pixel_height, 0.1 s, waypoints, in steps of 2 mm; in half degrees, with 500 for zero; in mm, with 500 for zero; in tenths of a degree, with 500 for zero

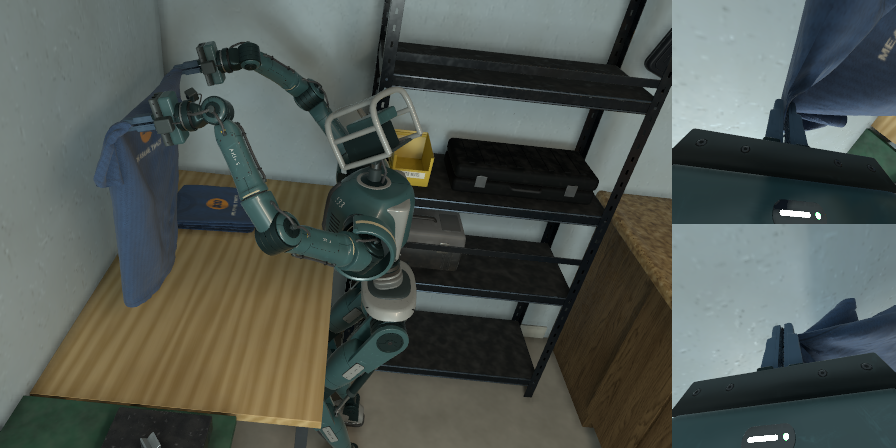R -399 542 1542, -96 27 -1, 27 96 -1, 3. L -417 541 1150, -96 26 5, 26 97 0, 4. Base. Camera 2025, 5 55 83, 100 -9 0

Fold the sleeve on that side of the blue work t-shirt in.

R178069742500500498498 L129123743500501499497 B500500500
